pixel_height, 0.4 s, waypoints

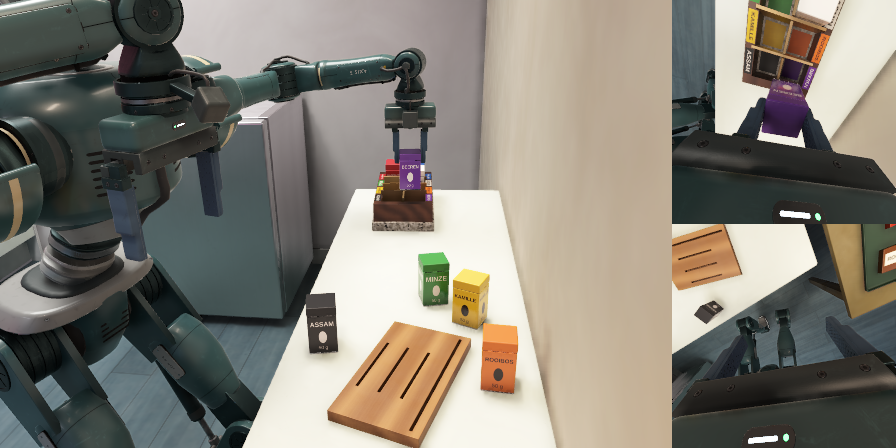R -177 226 559, 0 100 0, -45 0 -89, 110. L 150 381 1285, 0 100 -1, 100 0 -10, 47. Base. Camera 557, -2 39 92, 100 5 0

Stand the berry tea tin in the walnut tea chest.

R176224331 L414154173501504500494 B500500500
